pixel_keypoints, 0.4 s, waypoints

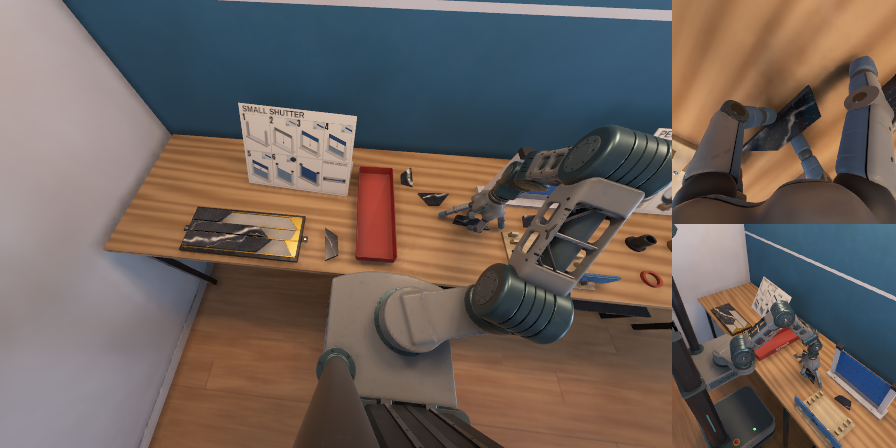R 513 -13 854, 0 45 89, 23 -87 44, 34, tips 0 -27 157, 109 0 150, 0 27 157, -109 0 150. Base. Head 6 63. Camera 1533, 0 -45 -89

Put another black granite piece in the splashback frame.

R655465479635497485634484478t500508497i493500504m500488495r508500504 B500500500 E499500
